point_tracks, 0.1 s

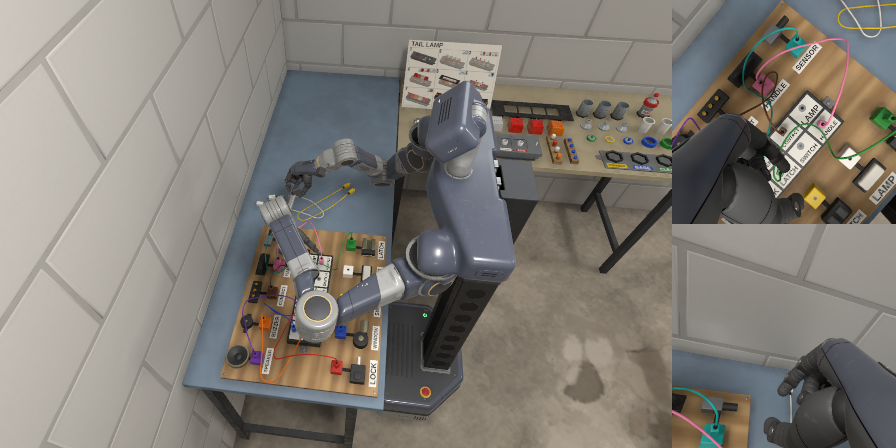R -137 -110 1432, -29 74 61, -88 -45 13, 13, tips 15 27 124, 15 67 125, 6 44 74, -10 40 66, -22 39 59. L -78 78 1280, 70 52 50, 64 -13 -76, 13, tips 15 -27 124, 15 -66 125, 6 -43 74, -10 -40 66, -22 -39 59. Base. Camera 1289, 0 -61 -79
0: (302.8, 160.9, 1.359)
1: (298.6, 192.5, 1.430)
2: (290.0, 188.2, 1.434)
3: (0.015, 0.027, 0.124)
4: (0.015, 0.067, 0.125)
5: (0.006, 0.044, 0.074)
6: (-0.010, 0.040, 0.066)
7: (-0.022, 0.039, 0.059)
10: (278.9, 228.6, 1.220)
11: (312.5, 248.4, 1.268)
12: (306.1, 249.3, 1.292)
13: (0.015, -0.027, 0.124)
14: (0.015, -0.066, 0.125)
15: (0.006, -0.043, 0.074)
16: (-0.010, -0.040, 0.066)
17: (-0.022, -0.039, 0.059)
base: (0.000, 0.000, 0.000)

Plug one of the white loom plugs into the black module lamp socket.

0: (300.3, 159.6, 1.372)
1: (294.2, 191.0, 1.441)
2: (287.1, 185.5, 1.450)
3: (0.015, 0.026, 0.125)
4: (0.015, 0.066, 0.125)
6: (-0.010, 0.041, 0.066)
10: (283.4, 223.0, 1.223)
11: (314.0, 247.3, 1.268)
12: (308.5, 246.0, 1.295)
13: (0.015, -0.026, 0.124)
16: (-0.010, -0.040, 0.065)
17: (-0.021, -0.040, 0.059)
